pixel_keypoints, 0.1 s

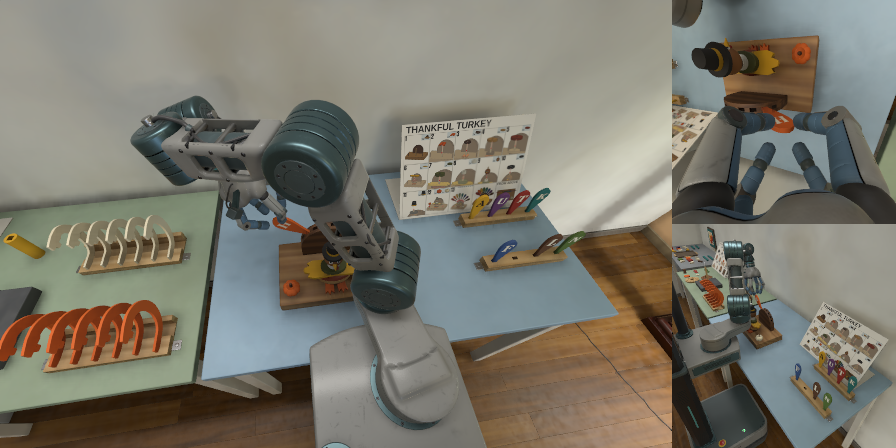R -151 -25 649, 32 52 79, -76 -35 54, 40, tips 0 -29 157, 30 0 157, 0 30 157, -30 0 157. Base. Head -7 54. Camera 742, 0 -59 -81

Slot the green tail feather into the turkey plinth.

R419422464457481469437466474t500499500i501500500m500501500r500500500 B500500500
